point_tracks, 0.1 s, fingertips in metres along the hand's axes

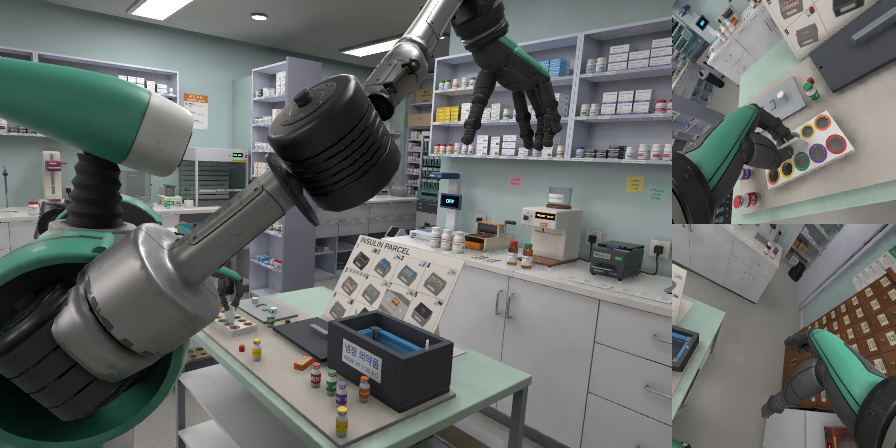R 238 -123 658, -5 99 15, 92 -1 38, 96, tips 15 -12 123, 21 106 124, 4 106 125, -13 107 122, -28 104 102. L -314 242 1349, -4 99 15, -71 8 -70, 2, tips 15 -38 124, 24 -56 126, 7 -56 125, -10 -40 63, -21 -39 56. Base. Camera 523, 4 -99 -15
0: (509.1, 50.8, 0.641)
1: (467.8, 135.4, 0.636)
2: (531.2, 140.0, 0.680)
3 thumb: (0.015, -0.012, 0.123)
4 index: (0.021, 0.106, 0.124)
5 middle: (0.004, 0.106, 0.125)
6 ring: (-0.013, 0.107, 0.122)
7 little: (-0.028, 0.104, 0.102)
10: (228.7, 265.4, 1.331)
11: (225.3, 305.8, 1.341)
12: (231.9, 304.3, 1.357)
13 thumb: (0.015, -0.038, 0.124)
14 index: (0.024, -0.056, 0.126)
15 middle: (0.007, -0.056, 0.125)
16 ring: (-0.010, -0.040, 0.063)
17 little: (-0.021, -0.039, 0.056)
base: (0.000, 0.000, 0.000)

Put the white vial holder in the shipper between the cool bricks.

0: (509.2, 50.8, 0.641)
1: (468.0, 135.4, 0.636)
2: (531.4, 140.0, 0.680)
10: (228.8, 262.4, 1.330)
11: (225.7, 302.7, 1.341)
12: (231.6, 301.4, 1.355)
13 thumb: (0.016, -0.045, 0.122)
14 index: (0.023, -0.051, 0.125)
15 middle: (0.006, -0.053, 0.124)
16 ring: (-0.010, -0.040, 0.060)
17 little: (-0.021, -0.039, 0.055)
